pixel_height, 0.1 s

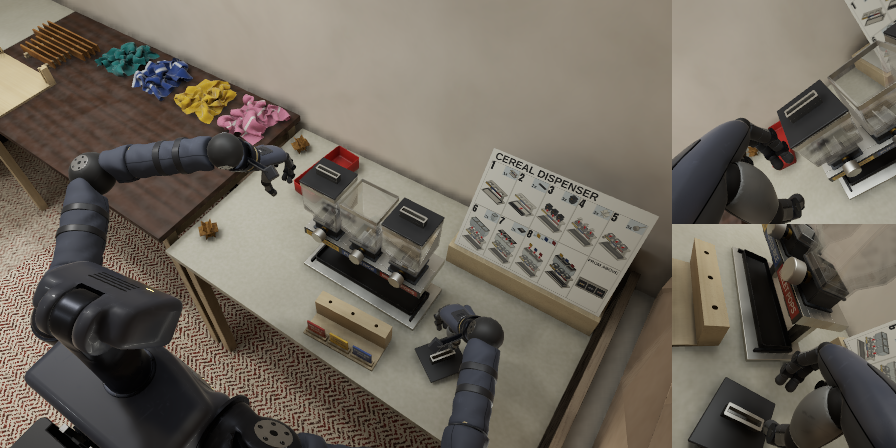R 216 1202 595, 0 100 0, -28 0 96, 40, tips 15 19 124, 23 74 125, 6 74 125, -10 40 66, -21 39 59. L -179 919 859, 4 100 3, -58 5 -81, 35, tips 16 -21 124, 24 -71 125, 7 -72 125, -10 -40 66, -21 -39 59. Base. Camera 1337, -4 78 62, 100 5 0

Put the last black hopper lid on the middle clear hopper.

R444345090500494500500t500500500i500500500m500500500r500500500l499500500 L279183417500500500499t500500500i500500500r500500499l501500500 B500500500
